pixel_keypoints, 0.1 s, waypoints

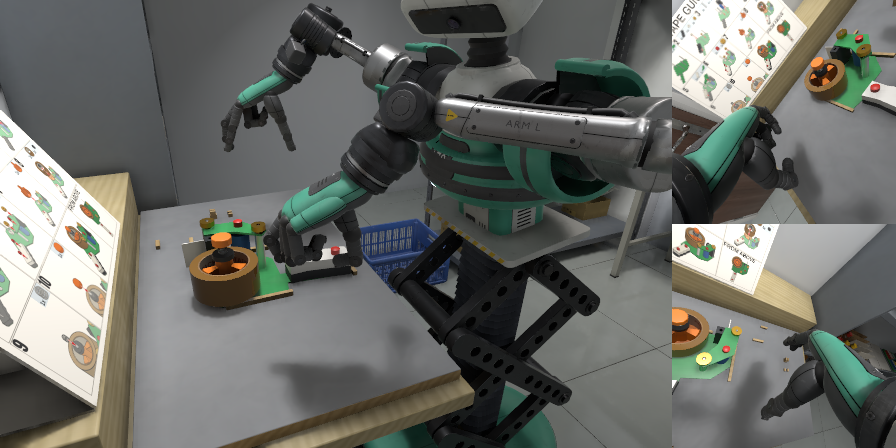R -144 -150 828, 0 91 42, -100 -2 4, 96, tips 15 -12 123, 24 106 124, 6 106 125, -10 41 66, -21 39 59. L -25 56 544, 0 90 43, 100 1 -3, 26, tips 16 -19 107, 17 -75 107, 7 -44 74, -10 -41 66, -21 -39 59. Base. Camera 440, -1 -90 -43

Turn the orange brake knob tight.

R421277519455374521397374514t500500500i500500500m500500500r500500499l500500499 L477429500499566500459565500t501500499i500500501m500500500l499500499 B500500500
